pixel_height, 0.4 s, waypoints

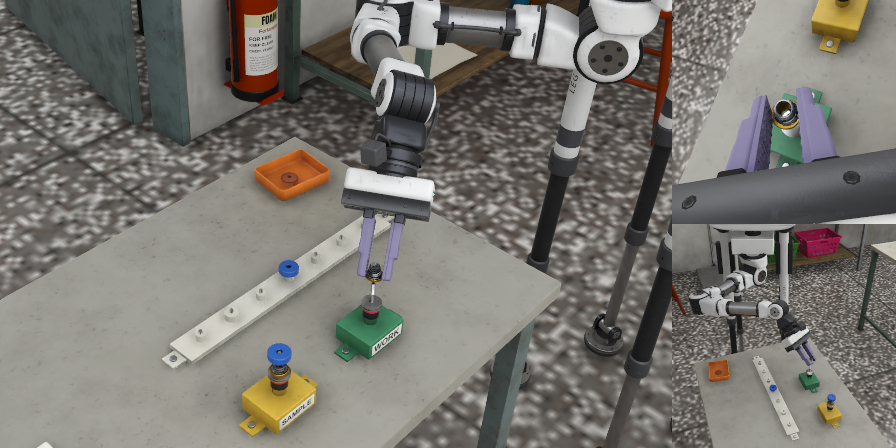R 80 791 907, -15 71 -69, -98 0 21, 20. Base. Camera 909, 2 62 78, 100 -4 0

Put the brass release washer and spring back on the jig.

R374271114500500500480 B500500500
